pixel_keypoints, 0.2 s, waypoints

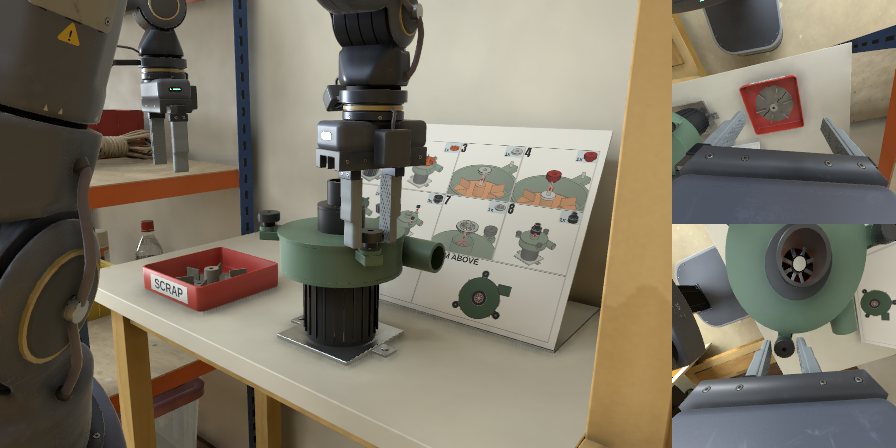R 38 10 586, -1 97 22, 85 -11 51, 36. L -259 -99 839, 0 97 23, -53 -19 83, 110. Base. Camera 304, 0 -97 -23

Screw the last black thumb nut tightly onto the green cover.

R537345501522520485545505516 L328285500
